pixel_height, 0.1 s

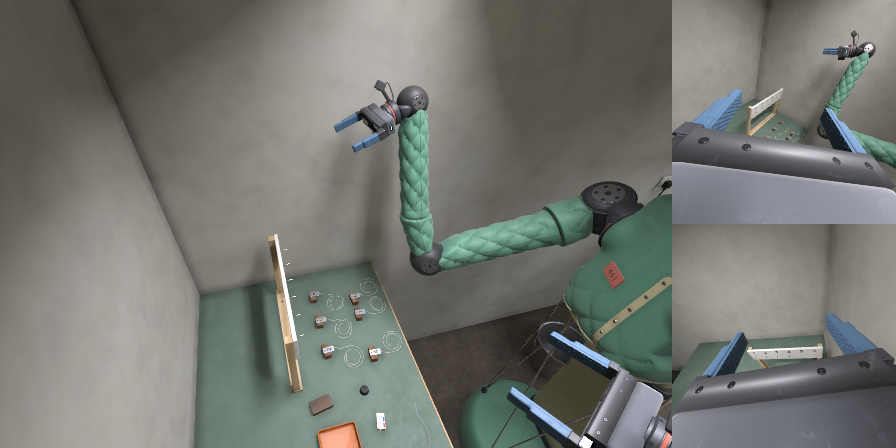R 33 469 867, -87 31 -38, -40 0 92, 110. L 288 481 224, -66 12 74, 74 -4 67, 110. Camera 1203, 0 68 74, 100 0 0

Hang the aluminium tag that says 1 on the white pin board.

R349155679503502491500 L538368721500500500500
